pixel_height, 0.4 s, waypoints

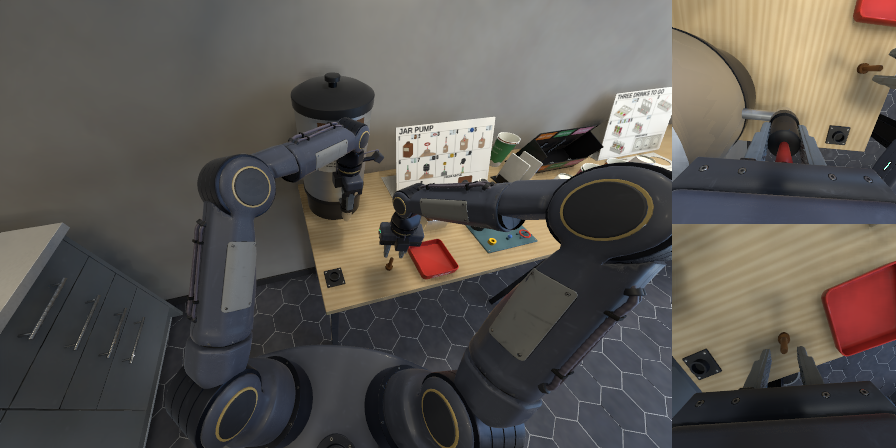R 177 584 373, 0 100 0, 100 0 -6, 35. L 36 501 515, -1 100 0, 26 0 -96, 36. Base. Camera 671, 0 77 64, 100 0 0

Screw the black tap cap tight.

R393252087 L347201169500580500464 B500500500
